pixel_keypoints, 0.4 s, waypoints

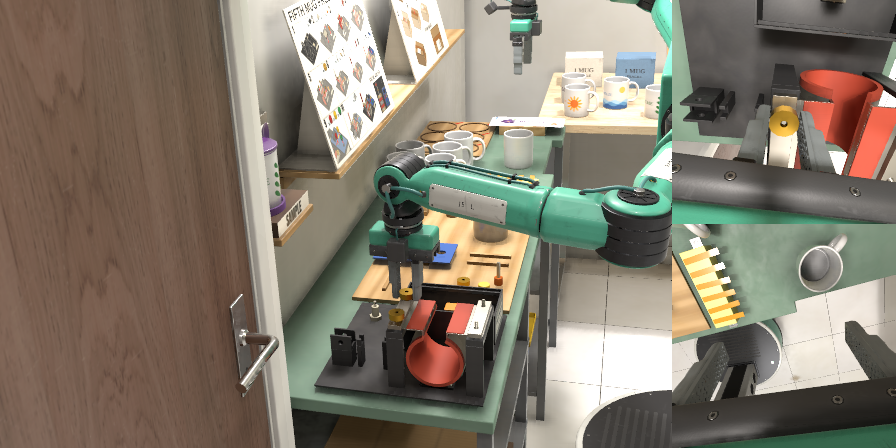R 489 -418 2265, 7 92 39, 38 -39 84, 110. L 122 116 1496, 8 91 40, 92 9 -38, 26. Base. Camera 849, -7 -92 -39

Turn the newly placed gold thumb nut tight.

R685192500679270500689252500 L566504500580601501559596499 B500500500
